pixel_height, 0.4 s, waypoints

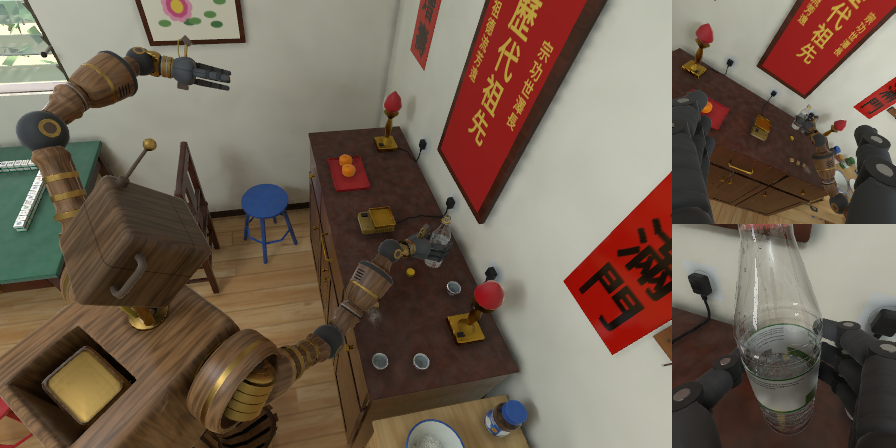R 420 1044 802, 84 33 42, 49 -17 -86, 56, tips 0 -39 145, 23 34 146, 0 35 146, -23 35 146. L -309 605 1068, 96 24 11, 23 -52 -82, 126, tips 0 76 145, 23 -74 147, 0 -74 147, -23 -74 147. Camera 1191, 4 77 64, 100 -5 0

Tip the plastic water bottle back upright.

R435237130523493496485t500519496i500489498m500489498r500489498 L224078585
